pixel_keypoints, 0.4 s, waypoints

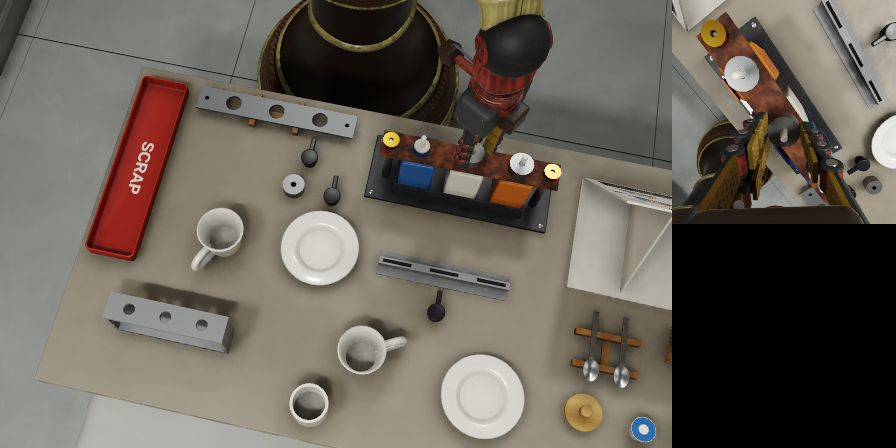R 202 -111 1169, 0 35 94, -70 67 -25, 34. Camera 1221, 0 -34 -94

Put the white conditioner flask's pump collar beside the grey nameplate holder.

R651327499633363501639406498
